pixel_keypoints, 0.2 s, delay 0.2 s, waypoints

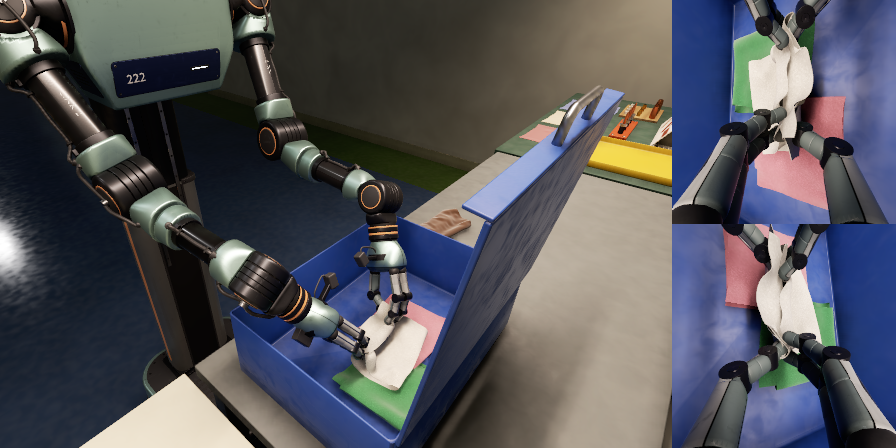R 35 223 714, 64 58 50, 66 -8 -75, 0, tips 0 -4 146, 12 7 148, -12 5 147. L 106 180 782, 7 100 -5, -66 8 75, 0, tips 0 7 146, 12 -5 148, -12 -6 147. Base. Camera 1458, 0 -84 -54

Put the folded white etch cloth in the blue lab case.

R467638518504679526512682527t500532477i500474485m500475486 L540544516538630525546632526t500468478i500527485m500525486 B500500500
